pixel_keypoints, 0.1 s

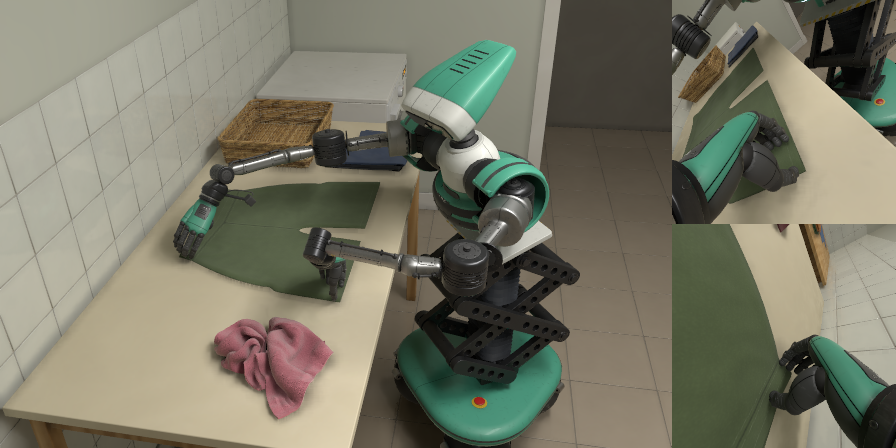R -394 68 1906, -37 74 56, -21 52 -83, 42, tips 15 18 125, 21 75 125, 4 75 125, -12 76 122, -28 78 109. L 2 163 1721, 4 86 51, -21 51 -83, 41, tips 15 -19 124, 21 -75 125, 4 -75 125, -12 -76 122, -28 -78 109. Base. Camera 1046, -4 -86 -52

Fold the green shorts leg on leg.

R370489501t500500500i500500500m500500500r500500500l500500500 L498537501497609499502585503t500500500i500500500m500500500r500500500l500500500 B500500500
